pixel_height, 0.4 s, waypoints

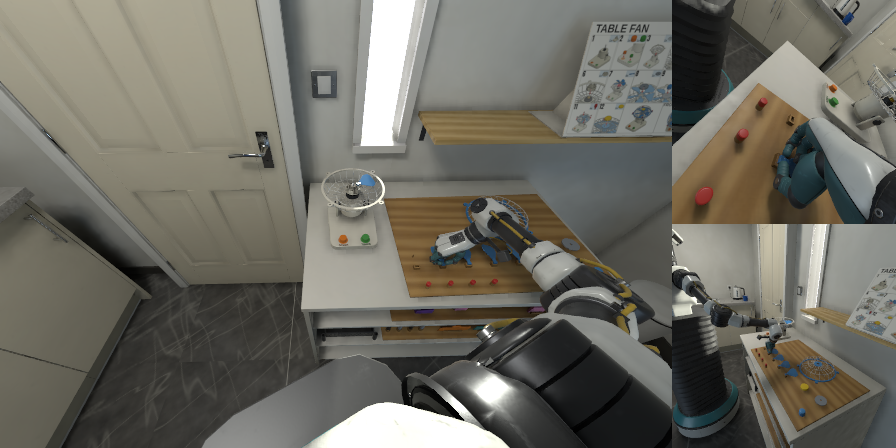R 358 687 437, 5 100 0, -100 5 2, 0, tips 18 36 106, 18 58 107, 7 44 69, -10 41 61, -22 40 55. Base. Head -26 47. Camera 705, 0 74 67, 100 0 0

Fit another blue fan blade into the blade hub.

R445257051500500500501t501506497i501494497m500501497r499501497l500501498 B500500500
